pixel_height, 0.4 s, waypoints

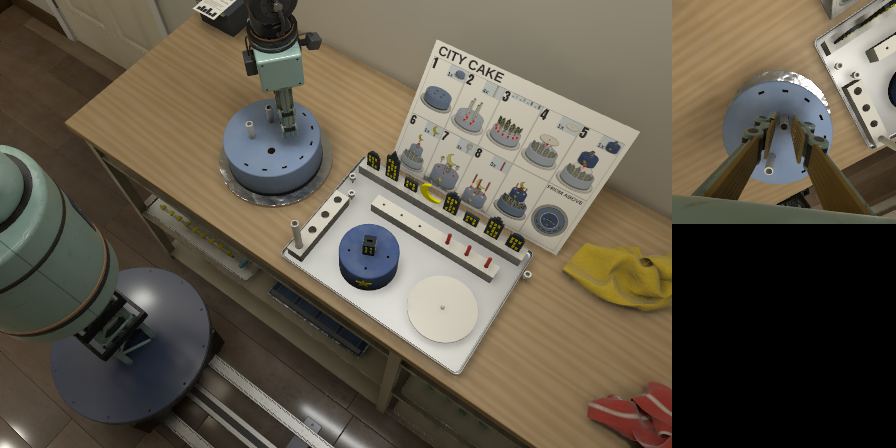R -130 910 743, 0 100 0, 23 0 -97, 28. Base. Camera 1044, -2 88 47, 100 3 0

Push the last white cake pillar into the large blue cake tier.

R285112178500501500500 B500500500
